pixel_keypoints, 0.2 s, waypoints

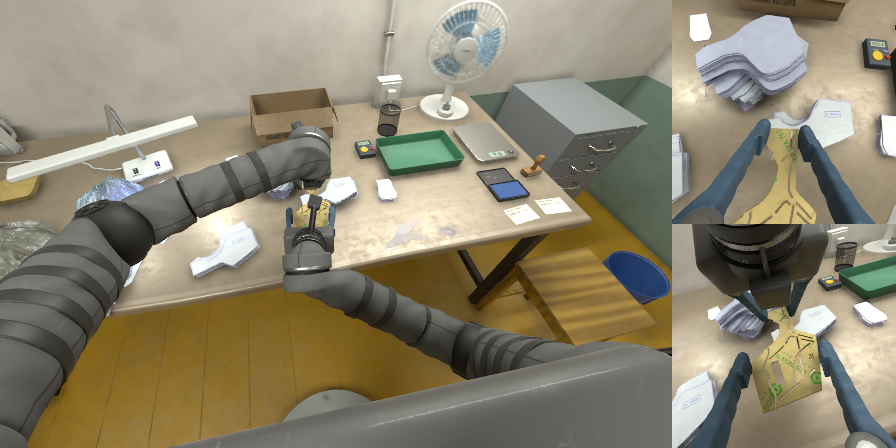R -63 -23 701, -6 -41 91, 100 -4 5, 91. L -76 -117 780, -10 7 99, 99 -10 10, 38. Camera 670, 0 -61 -79

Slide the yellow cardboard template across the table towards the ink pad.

R473517500454486501495484499 L472420500485435501459438499
